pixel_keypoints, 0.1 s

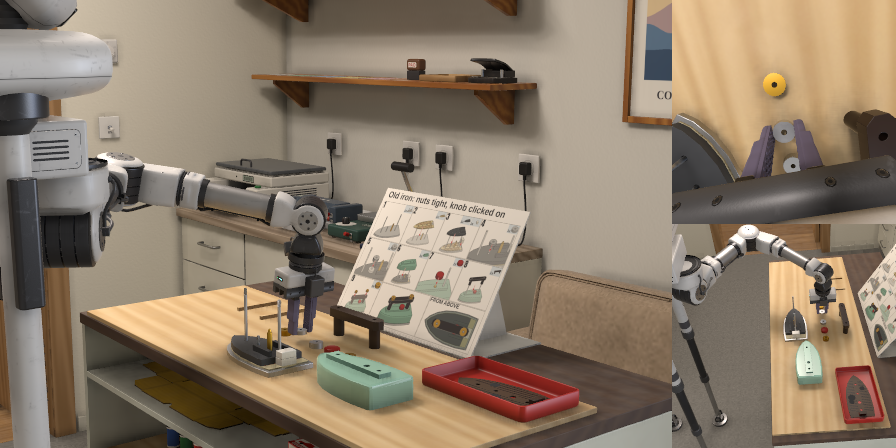R -69 198 2015, -9 95 29, 80 -11 59, 25. Base. Camera 580, 0 -99 -17

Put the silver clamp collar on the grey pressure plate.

R462541488450631490465627487 B500500500
